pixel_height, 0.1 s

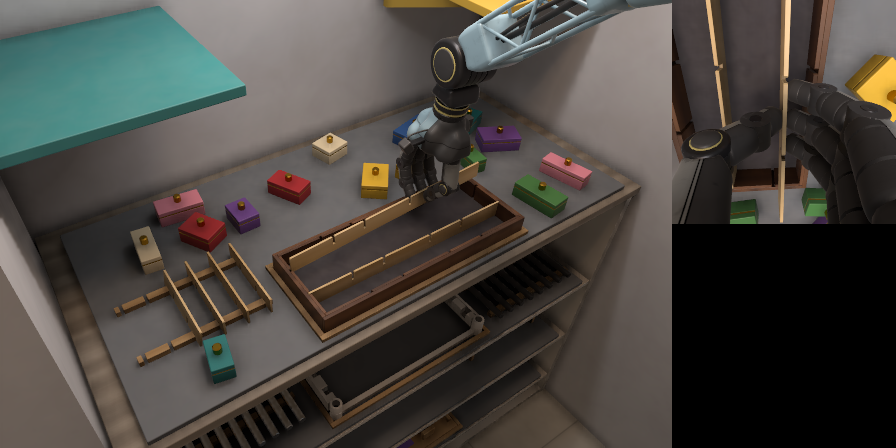R 180 690 867, -10 99 6, -54 -10 83, 0, tips 0 -12 176, 30 9 178, 0 10 178, -30 10 178. Camera 793, 0 67 74, 100 0 0

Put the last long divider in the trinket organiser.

R427190097500502501501t500519491i500490496m500490496r500493497
